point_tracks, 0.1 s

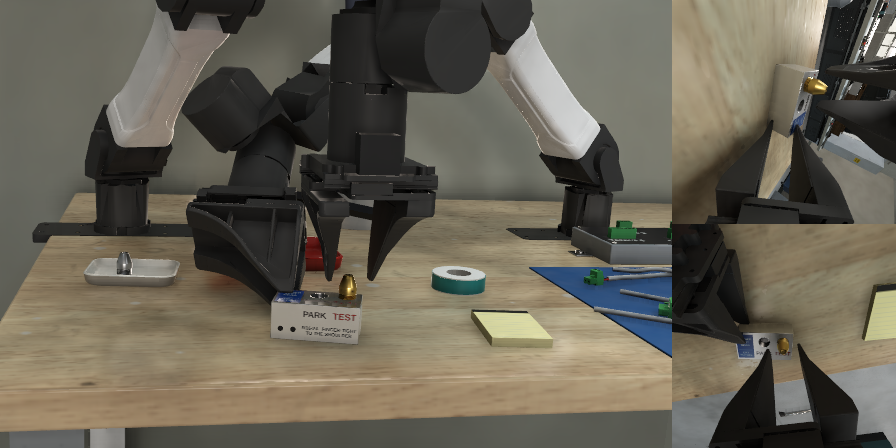R 11 34 693, -3 98 18, 99 0 17, 31. L -40 57 719, -8 68 -72, -2 -73 -69, 25. Camera 226, 5 -98 -20
0: (354.8, 114.4, 0.672)
1: (317.4, 265.0, 0.689)
2: (380.2, 264.8, 0.698)
10: (302.5, 196.4, 0.806)
11: (285.2, 273.4, 0.704)
12: (288.1, 309.8, 0.734)

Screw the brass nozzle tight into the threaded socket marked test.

0: (354.6, 114.4, 0.671)
1: (322.7, 268.4, 0.678)
2: (374.6, 262.0, 0.707)
10: (302.5, 196.4, 0.806)
11: (285.2, 273.6, 0.704)
12: (288.1, 309.4, 0.734)
